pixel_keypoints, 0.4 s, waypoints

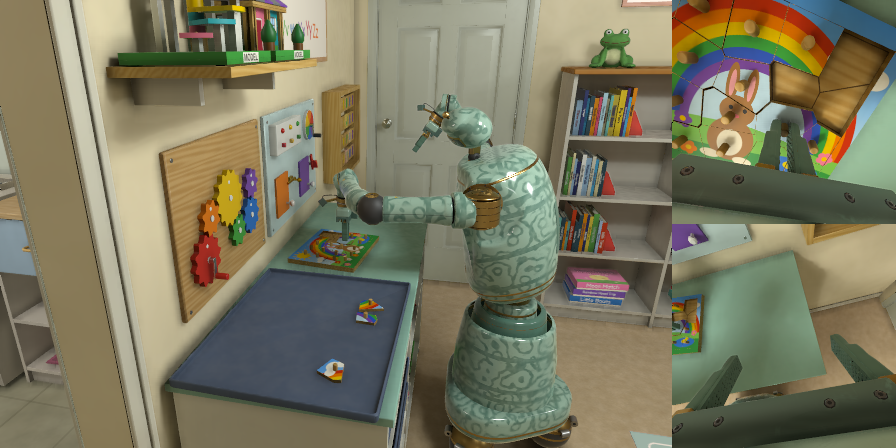R 338 -325 2003, -53 74 42, 25 -33 91, 110. L 35 47 1759, 0 94 33, 23 -32 92, 9. Base. Camera 686, -1 -94 -34

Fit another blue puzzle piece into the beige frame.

R597347500 L509473500509517497509521503 B500500500
